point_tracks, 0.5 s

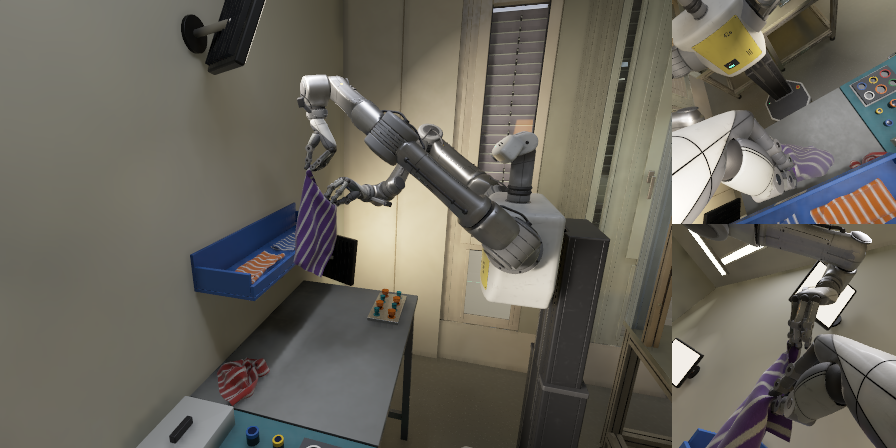R -16 -73 1244, -74 58 -35, -38 -78 -49, 0, tips 17 43 135, 27 54 136, 6 58 138, -11 52 131. L -81 -178 1165, -51 79 34, -84 -54 1, 0, tips 17 -44 135, 25 -56 136, 7 -53 137, -11 -51 132. Base. Camera 831, -1 -96 -28
0: (356.0, 181.7, 1.286)
1: (331.2, 203.5, 1.249)
2: (328.9, 198.6, 1.239)
3: (0.017, 0.043, 0.135)
4: (0.027, 0.054, 0.136)
5: (0.006, 0.058, 0.138)
6: (-0.011, 0.052, 0.131)
10: (328.6, 132.5, 1.125)
11: (306.5, 164.3, 1.165)
12: (311.8, 167.8, 1.165)
13: (0.017, -0.044, 0.135)
14: (0.025, -0.056, 0.136)
15: (0.007, -0.053, 0.137)
16: (-0.011, -0.051, 0.132)
base: (0.000, 0.000, 0.000)

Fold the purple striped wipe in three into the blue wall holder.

0: (355.9, 182.1, 1.286)
1: (333.4, 208.3, 1.259)
2: (326.8, 194.9, 1.232)
3: (0.015, 0.026, 0.134)
4: (0.024, 0.076, 0.135)
5: (0.007, 0.075, 0.135)
6: (-0.011, 0.075, 0.132)
10: (328.7, 132.1, 1.124)
11: (306.5, 163.9, 1.164)
12: (311.8, 167.4, 1.164)
13: (0.020, -0.067, 0.125)
14: (0.021, -0.040, 0.130)
15: (0.006, -0.045, 0.132)
